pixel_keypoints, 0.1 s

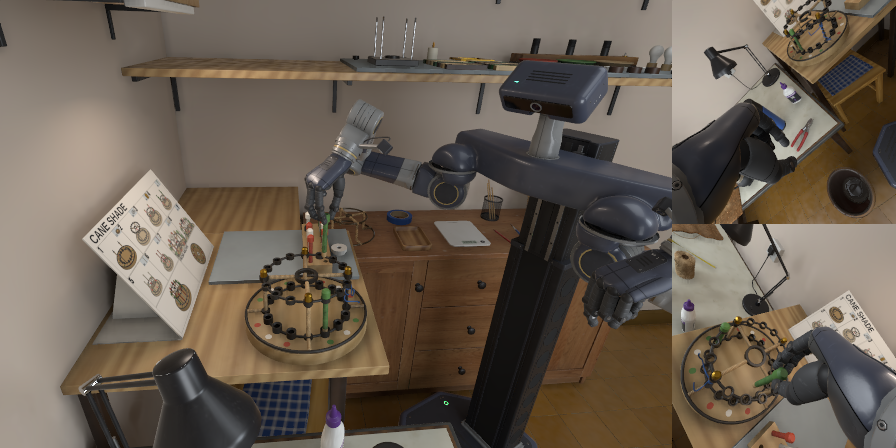R -22 -19 906, -3 90 44, -79 24 -56, 11, tips 15 34 125, 25 59 126, 6 60 125, -10 43 56, -22 42 51. L 434 155 637, -3 89 45, 100 6 -4, 7, tips 15 -31 125, 15 -62 125, 6 -44 74, -10 -41 66, -21 -39 59. Base. Camera 639, 3 -90 -44

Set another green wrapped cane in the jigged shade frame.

R502418450505495450497497456t503515496i498490497m500494498r500500500l501499501 L792547500773642500759640500t500500500i499500500m500500500r500500500l500500500 B500500500
